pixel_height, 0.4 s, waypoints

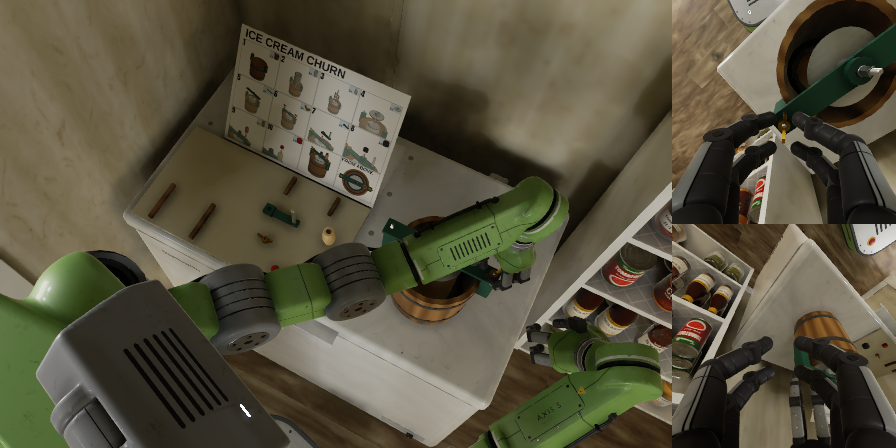R 374 1093 304, -9 89 45, -98 0 -19, 22, tips 18 -19 147, 18 19 147, -18 19 147, -18 -19 147. L 303 1121 442, 0 100 0, -38 0 93, 16, tips 19 16 146, 18 -16 147, -18 -16 146, -18 16 146. Base. Camera 1370, 0 90 43, 100 0 0

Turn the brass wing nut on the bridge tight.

R548335277500500500499t500500500i500500500m500500500r500501500 L495269240500500500492t500495500i500505500m500505500r500496500 B500500500
